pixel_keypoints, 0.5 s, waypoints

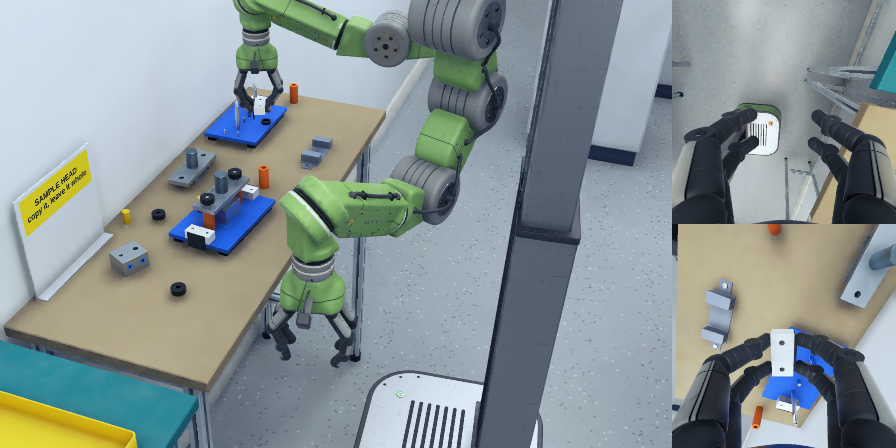R -177 -278 1851, -1 82 57, -100 2 -5, 22, tips 18 -19 147, 18 19 147, -18 19 146, -18 -20 146. L -35 187 1218, -2 82 57, -99 -11 13, 60, tips 18 38 147, 18 -38 147, -18 -38 147, -18 38 147. Base. Camera 1836, 2 -82 -57

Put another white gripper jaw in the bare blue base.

R396227502403297507395303498t500516494i500477490m500478491r500521492 L476591500449677500503687500i500500500m500500500r500500500 B500500500
